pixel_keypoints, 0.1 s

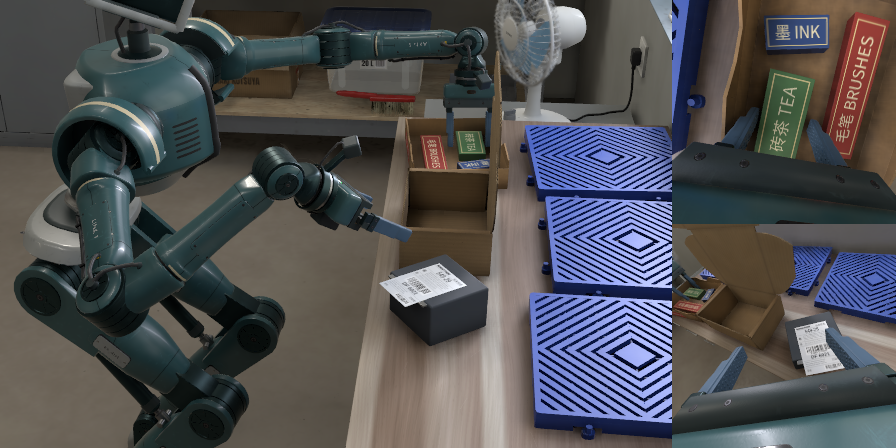R 72 -11 1567, 74 29 61, 47 43 -77, 110. L 285 -177 2166, 1 98 22, -100 0 4, 68. Base. Camera 948, -2 -87 -50

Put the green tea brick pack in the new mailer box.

L632291500619375500643375500 B500500500
